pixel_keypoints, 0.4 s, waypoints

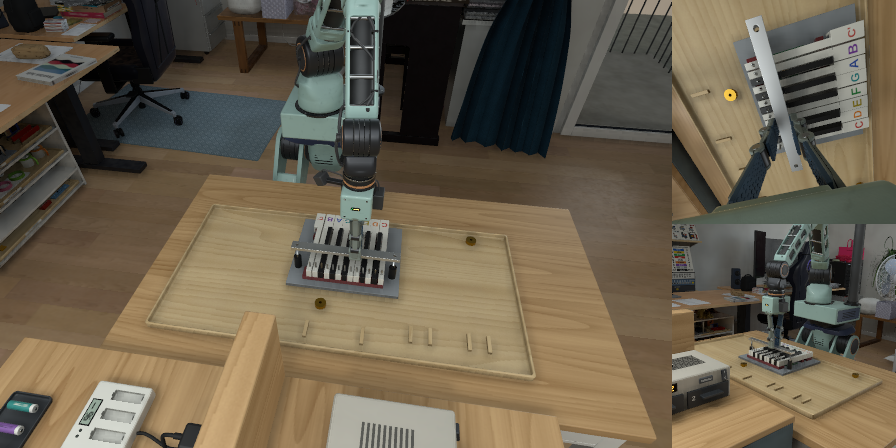R 45 52 945, 0 73 68, 15 -67 73, 21. Base. Camera 779, 0 -74 -68

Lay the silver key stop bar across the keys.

R521474505519540512519530496 B500500500
